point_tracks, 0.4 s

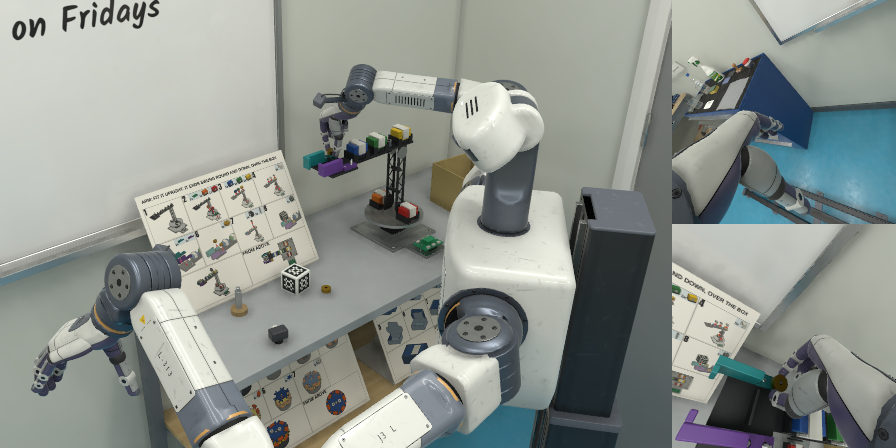R -10 -187 1880, -1 87 49, -52 -42 74, 12, tips 16 28 125, 15 64 126, 6 45 70, -10 41 62, -21 41 56. L -340 222 1053, -1 87 48, 98 10 -16, 96, tips 15 12 123, 21 -106 124, 4 -106 125, -13 -107 122, -28 -104 102. Base. Camera 1039, 1 -87 -48
0: (331.2, 102.3, 1.822)
1: (334.1, 150.2, 1.868)
2: (327.6, 145.8, 1.892)
3: (0.016, 0.028, 0.125)
4: (0.015, 0.064, 0.126)
5: (0.006, 0.045, 0.070)
6: (-0.010, 0.041, 0.062)
7: (-0.021, 0.041, 0.056)
10: (78.7, 311.4, 0.994)
11: (130.9, 387.1, 1.043)
12: (53.7, 376.2, 1.062)
13: (0.015, 0.012, 0.123)
14: (0.021, -0.106, 0.124)
15: (0.004, -0.106, 0.125)
16: (-0.013, -0.107, 0.122)
17: (-0.028, -0.104, 0.102)
base: (0.000, 0.000, 0.000)

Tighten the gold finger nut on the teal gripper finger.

0: (331.2, 102.2, 1.822)
1: (334.2, 150.2, 1.868)
2: (327.5, 145.6, 1.892)
3: (0.003, 0.029, 0.125)
4: (0.027, 0.064, 0.126)
5: (0.006, 0.045, 0.069)
7: (-0.022, 0.041, 0.055)
10: (78.8, 311.5, 0.994)
11: (131.0, 387.2, 1.043)
12: (53.7, 376.2, 1.062)
